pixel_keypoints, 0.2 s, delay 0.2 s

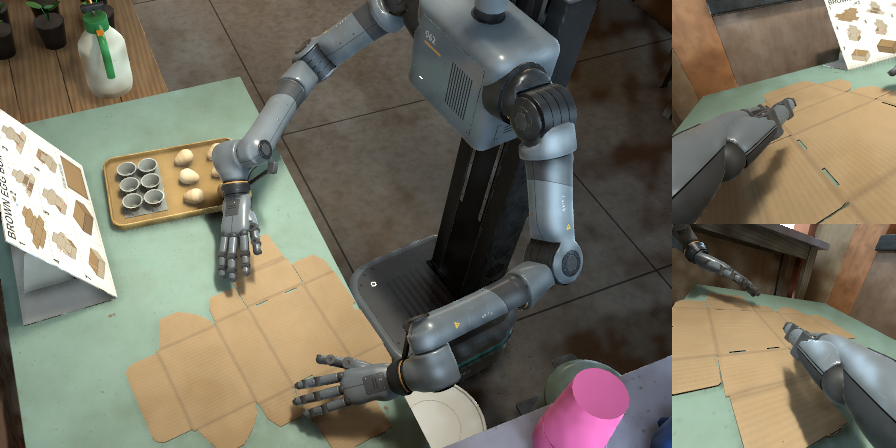R -178 64 1613, 33 79 52, -24 60 -76, 27, tips 58 103 74, 33 140 100, 6 153 101, -22 144 97. L 12 312 1409, -35 28 89, 90 -15 40, 34, tips 70 -95 78, 33 -140 99, 6 -149 105, -21 -139 102. Base. Camera 2080, 4 -64 -76

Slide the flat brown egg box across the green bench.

R399483507425535508417557505t500500500i500503496m500500500r500500500 L528731508515735507494744509t488491496i500496495m500497496r499495495 B500500500
